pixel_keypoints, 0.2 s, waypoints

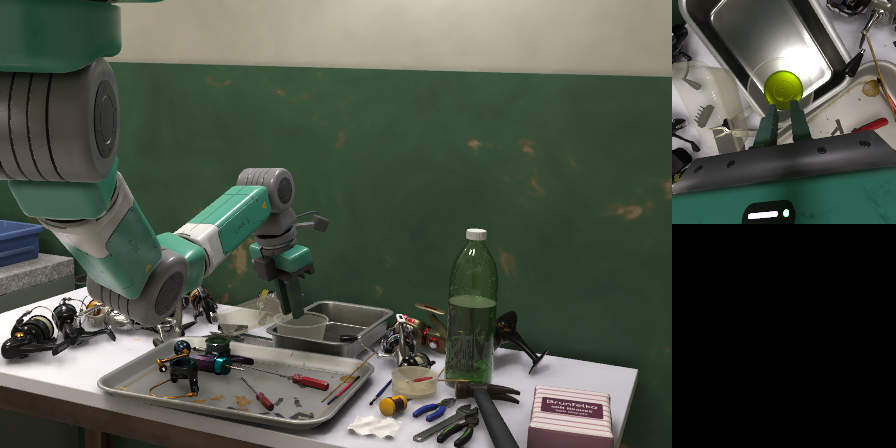R -75 147 1475, 18 90 39, 67 18 -72, 18. Camera 1236, 3 -98 -17

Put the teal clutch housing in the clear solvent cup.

R434520491443606497459621484
